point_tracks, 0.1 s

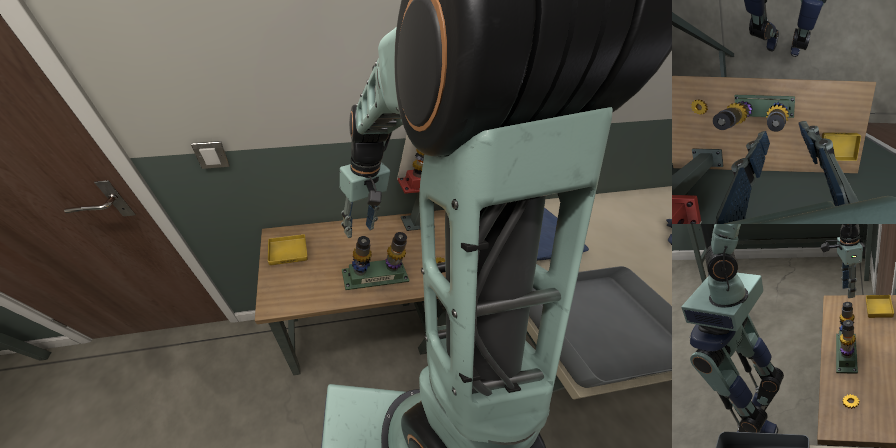R 63 5 670, 0 68 73, -90 31 -29, 54. Base. Camera 749, 0 -69 -72
0: (361.8, 189.7, 0.582)
1: (370.4, 220.4, 0.680)
2: (346.1, 229.1, 0.659)
base: (0.000, 0.000, 0.000)

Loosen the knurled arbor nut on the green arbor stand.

0: (365.7, 196.4, 0.597)
1: (373.5, 225.5, 0.695)
2: (349.9, 234.1, 0.674)
